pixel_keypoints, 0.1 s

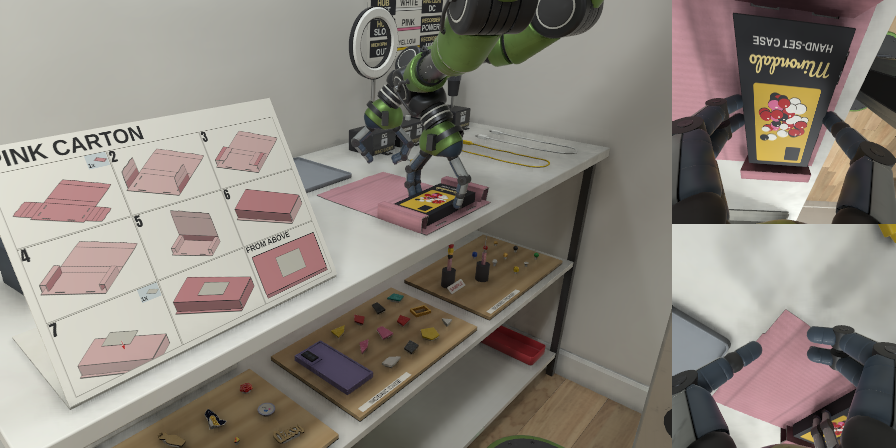R 112 -148 1320, 1 92 40, 100 -1 1, 44, tips 0 -31 129, 12 30 130, -12 30 130. L 206 -59 1124, -2 93 37, 73 27 -63, 85, tips 0 52 145, 12 -50 146, -12 -51 146. Base. Camera 429, 0 -92 -40

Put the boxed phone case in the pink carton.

R545336501530410501559408501t500500500i500500500m500500500 L604368499621463497576444501t500502500i500497500m500497500 B500500500
